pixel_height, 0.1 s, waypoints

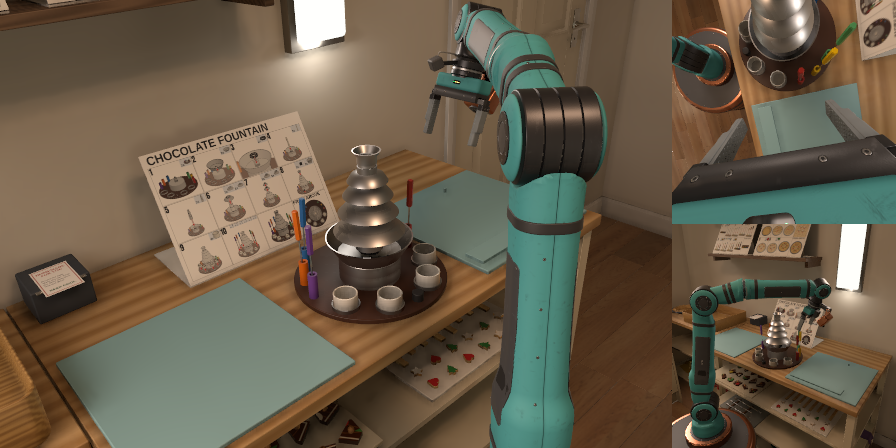R 218 453 1227, -27 93 -24, -65 0 76, 110. Camera 729, -3 47 88, 100 5 0

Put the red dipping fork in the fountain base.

done
